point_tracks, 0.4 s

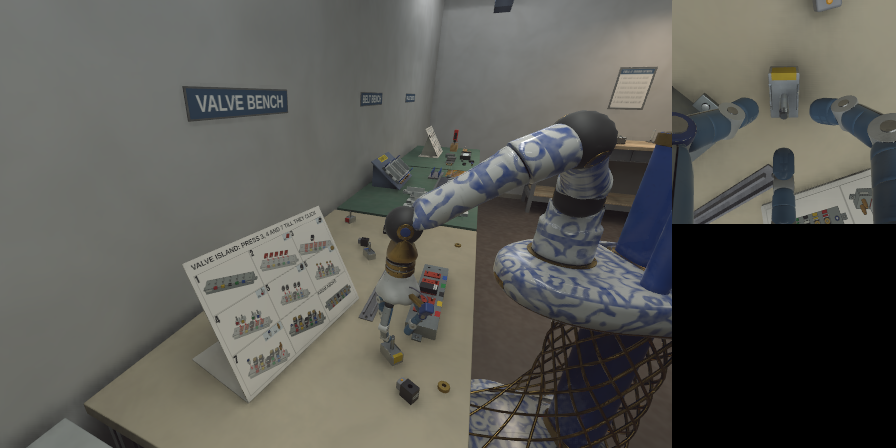R 130 233 702, -1 92 39, -100 -4 7, 44, tips 0 -30 147, 26 15 146, -26 15 147. Base. Camera 565, 1 -92 -38
0: (397.4, 281.8, 0.655)
1: (407.3, 328.1, 0.700)
2: (378.5, 326.5, 0.704)
3: (0.000, -0.030, 0.147)
4: (0.026, 0.015, 0.146)
5: (-0.026, 0.015, 0.147)
base: (0.000, 0.000, 0.000)

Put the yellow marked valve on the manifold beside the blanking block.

0: (396.8, 283.9, 0.658)
1: (405.3, 329.9, 0.703)
2: (379.7, 328.5, 0.706)
3: (0.000, -0.024, 0.147)
4: (0.021, 0.012, 0.146)
5: (-0.021, 0.012, 0.147)
